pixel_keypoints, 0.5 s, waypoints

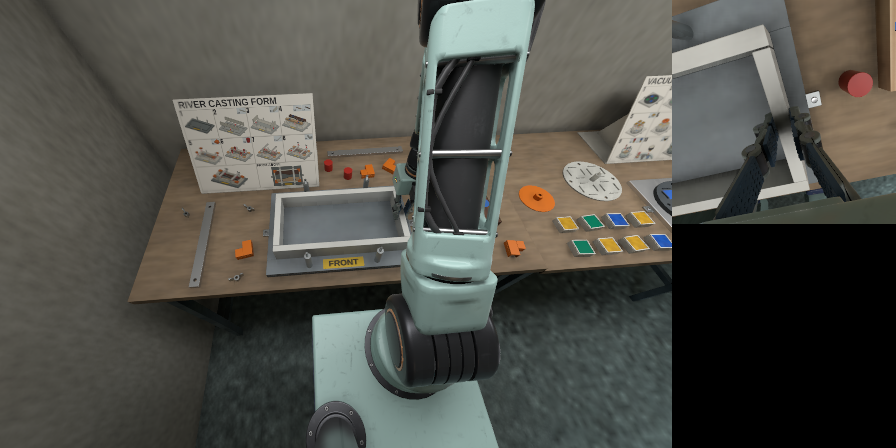R 201 -35 782, -1 54 84, 100 -6 5, 17. Base. Head -5 58. Camera 1552, 0 -53 -85

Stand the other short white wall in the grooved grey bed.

R574443501551483500576480503 B500500500
